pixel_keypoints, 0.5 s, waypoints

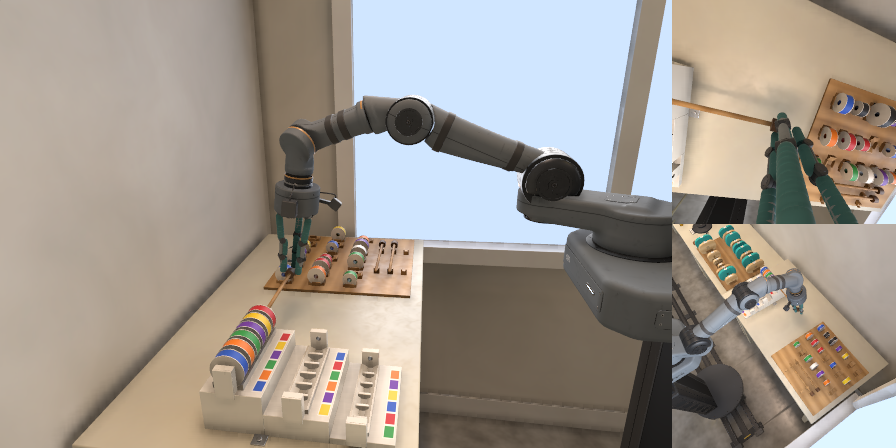R -103 99 1093, -10 93 35, -76 -30 58, 25. Base. Camera 556, -3 -95 -32

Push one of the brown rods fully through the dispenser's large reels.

R443517382446601387434591385 B500500500
